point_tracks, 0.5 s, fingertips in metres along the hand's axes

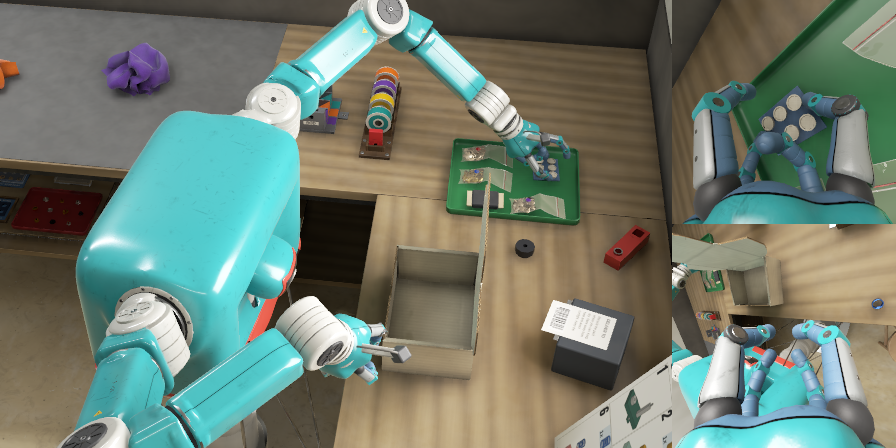R 33 182 1454, 29 23 93, -79 60 10, 30, tips 0 -22 123, 22 0 123, 0 21 123, -22 0 123. L 446 -125 2191, 66 56 50, -5 70 -71, 56, tips 0 35 123, 47 0 123, 0 -34 123, 17 0 79. Base. Camera 1454, -1 -72 -69
0: (333.2, 341.7, 1.343)
1: (372.1, 341.9, 1.452)
2: (344.1, 362.6, 1.457)
3 thumb: (0.000, -0.022, 0.123)
4 index: (0.022, 0.000, 0.123)
5 middle: (0.000, 0.021, 0.123)
6 ring: (-0.022, 0.000, 0.123)
10: (512.7, 129.9, 2.130)
11: (546.9, 176.0, 2.164)
12: (543.5, 152.5, 2.217)
13 thumb: (0.000, 0.035, 0.123)
14 index: (0.047, 0.000, 0.123)
15 middle: (0.000, -0.034, 0.123)
16 ring: (0.017, 0.000, 0.079)
base: (0.000, 0.000, 0.000)

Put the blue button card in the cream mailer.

0: (334.0, 341.1, 1.344)
1: (372.7, 341.5, 1.453)
2: (344.8, 362.0, 1.458)
10: (512.6, 132.3, 2.134)
11: (546.0, 175.7, 2.174)
12: (543.4, 157.9, 2.215)
13 thumb: (0.000, 0.022, 0.127)
15 middle: (0.000, -0.035, 0.123)
